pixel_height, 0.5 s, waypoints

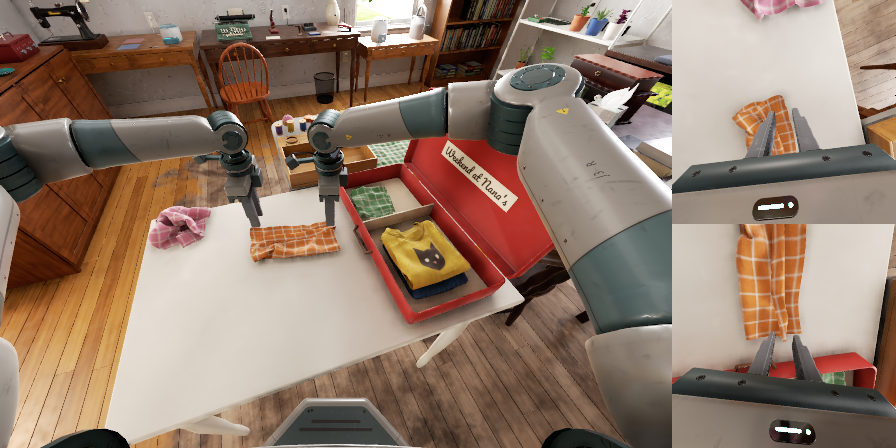R -16 524 495, 0 100 0, -2 0 100, 32. L -226 524 491, 0 100 0, -4 0 100, 31. Base. Head 0 48. Camera 585, 0 75 67, 100 0 0

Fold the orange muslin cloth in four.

R334236057502485500503 L256244056502470501506 B500500500
